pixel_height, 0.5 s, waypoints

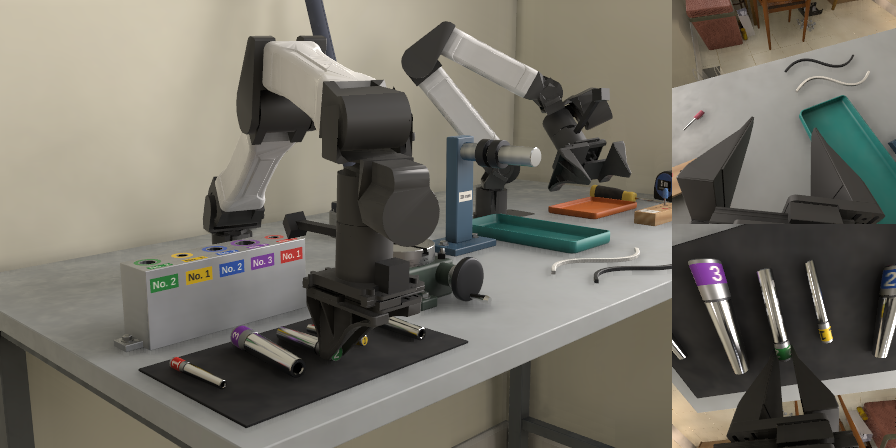R -9 298 819, -4 100 3, 74 1 67, 18. L 477 208 1430, 24 62 -74, -97 12 -21, 75. Camera 316, 0 20 98, 100 2 0

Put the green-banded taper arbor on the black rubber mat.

R331348015500500500515
